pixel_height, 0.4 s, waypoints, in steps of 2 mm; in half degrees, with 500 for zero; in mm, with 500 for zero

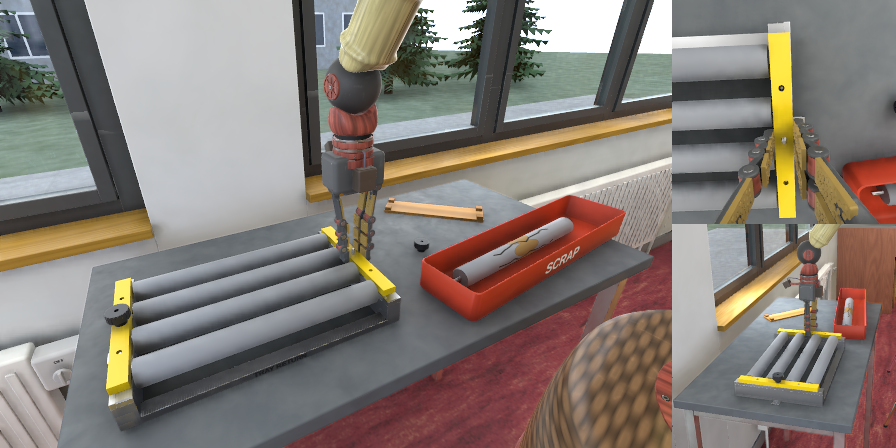R 22 336 552, 0 100 0, 90 0 45, 21. Camera 1254, -1 46 89, 100 3 0

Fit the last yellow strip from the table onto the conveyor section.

R352249458500500500512
